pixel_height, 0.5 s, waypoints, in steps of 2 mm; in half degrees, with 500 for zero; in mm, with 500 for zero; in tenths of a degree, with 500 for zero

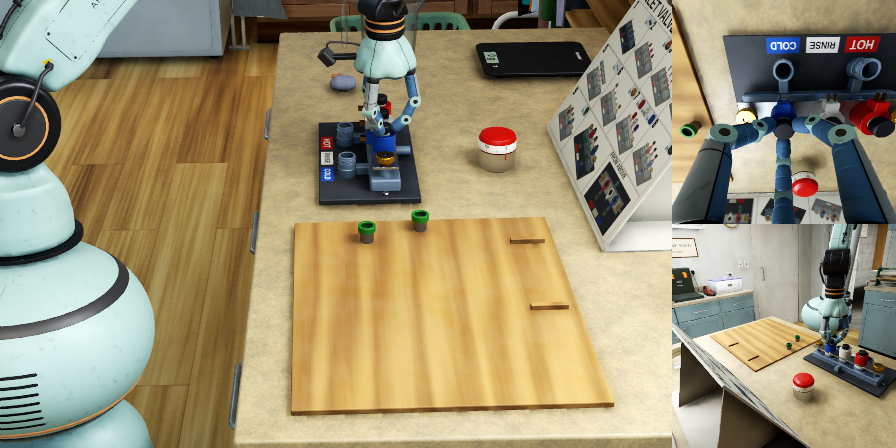R 66 735 1591, 1 100 1, 50 -1 87, 20, tips 0 -19 146, 16 10 146, -14 7 146. Base. Camera 1697, -1 50 87, 100 2 0

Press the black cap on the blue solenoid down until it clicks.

R384120483500500500510t500496500i503502500m494503500 B500500500
